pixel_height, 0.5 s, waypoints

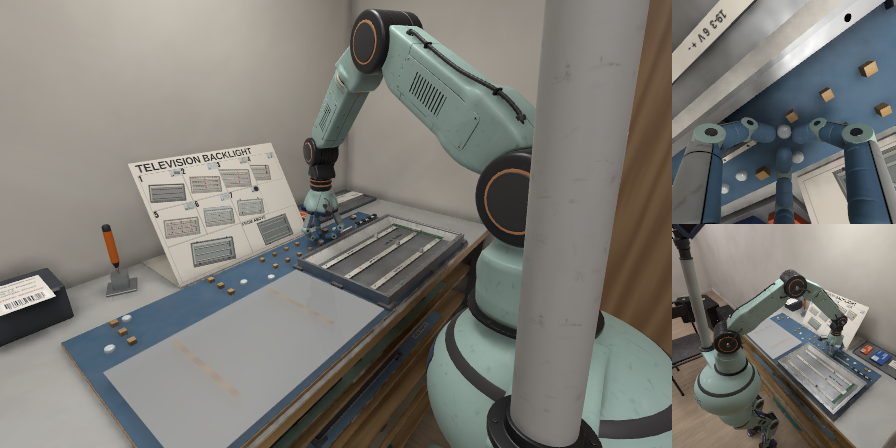R -37 417 923, 0 100 0, -97 0 24, 21, tips 0 -19 133, 16 9 132, -16 9 133. Base. Camera 440, 1 37 93, 100 -1 0

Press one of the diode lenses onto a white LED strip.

R320242009501499500501t500500500i500501500m500501500 B500500500
